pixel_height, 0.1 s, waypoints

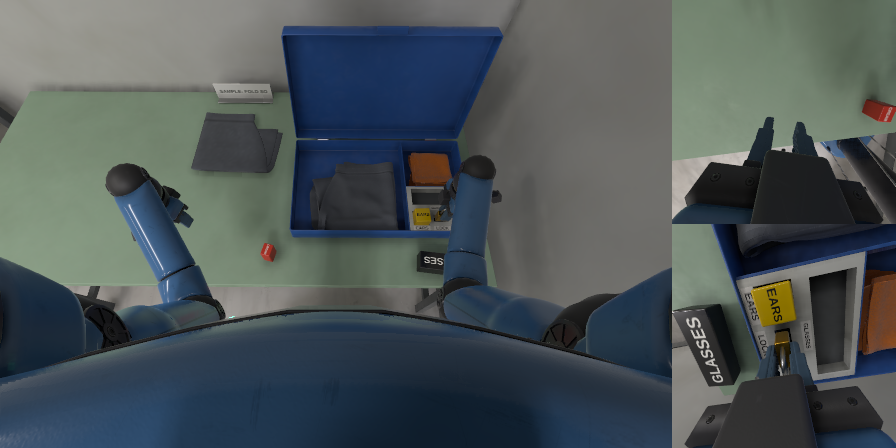R 331 820 405, 0 100 0, 2 0 100, 19. L -423 751 351, 0 100 9, 94 3 -35, 30. Base. Head 0 66. Camera 912, 0 91 41, 100 0 0

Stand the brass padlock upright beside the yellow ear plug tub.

R444212092500500500481 L181218162500502500500 B500500500 E501499
